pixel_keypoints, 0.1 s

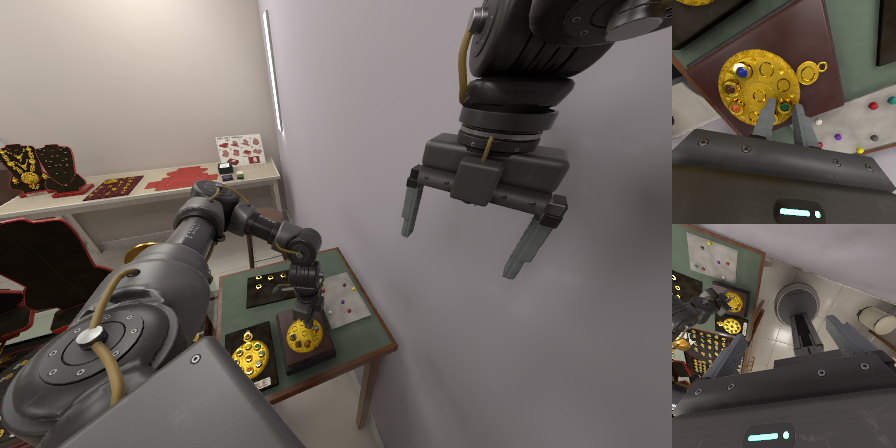R 147 25 278, 0 83 56, 78 35 -52, 110. L -81 302 704, 0 83 56, 29 -53 79, 25. Base. Camera 715, 0 -83 -56

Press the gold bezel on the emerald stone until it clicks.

R655381498 L471602493 B500500500
